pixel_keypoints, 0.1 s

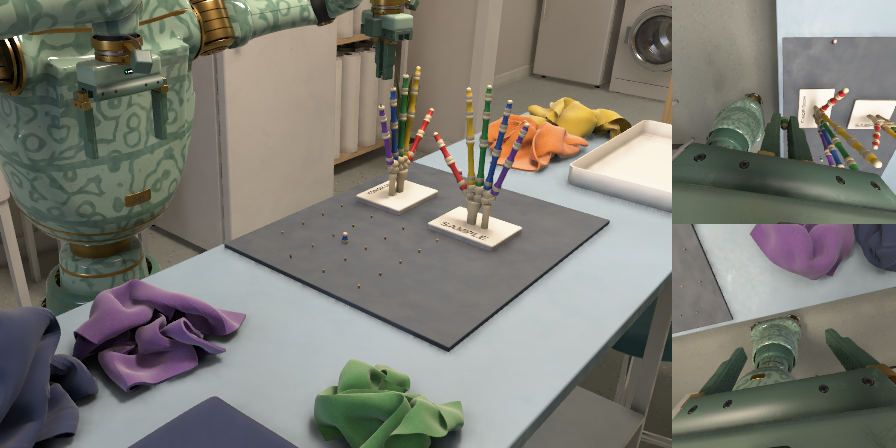R -309 -124 1067, -2 90 43, -65 31 -70, 110. L 100 -314 1493, -2 91 41, 58 34 -73, 11. Base. Camera 1391, 2 -90 -43

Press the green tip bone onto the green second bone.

R284253500327359500253389500 L555162466555255470547253464 B500500500
